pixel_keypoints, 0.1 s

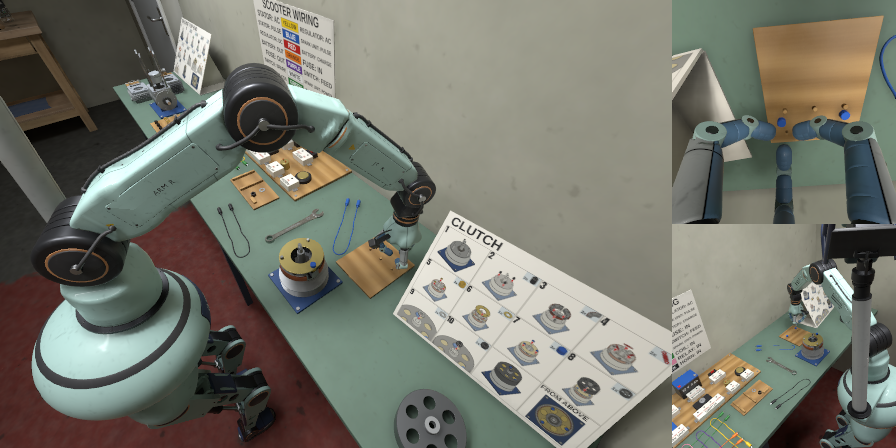R 162 89 836, 0 69 73, -5 -73 68, 21, tips 0 -19 133, 16 10 133, -16 9 132. Base. Camera 736, -2 -68 -73

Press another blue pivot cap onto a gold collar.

R568511525561563523561545522t500500500i500500499m500500500 B500500500
